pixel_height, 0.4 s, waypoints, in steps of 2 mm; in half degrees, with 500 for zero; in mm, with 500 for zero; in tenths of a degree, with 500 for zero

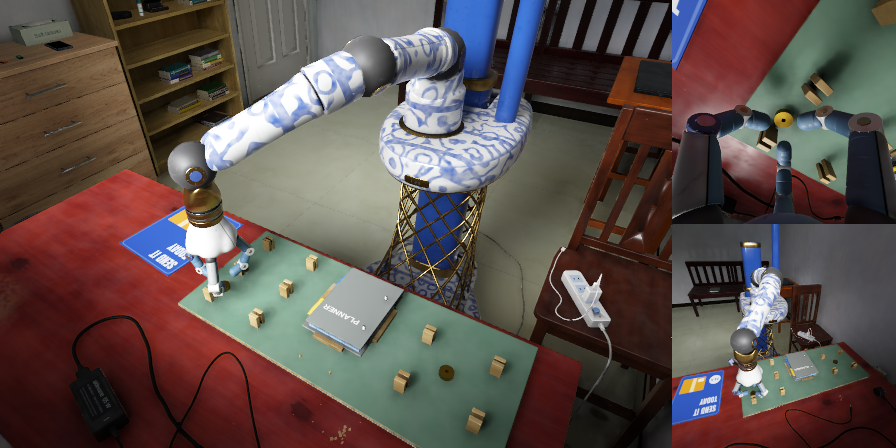R -228 586 586, 0 100 0, 92 0 -40, 34, tips 0 -25 133, 21 12 133, -22 13 132. Base. Camera 1377, -1 61 79, 100 2 0

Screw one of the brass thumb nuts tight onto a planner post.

R224287385500500501500t500499500i500500500m500500500
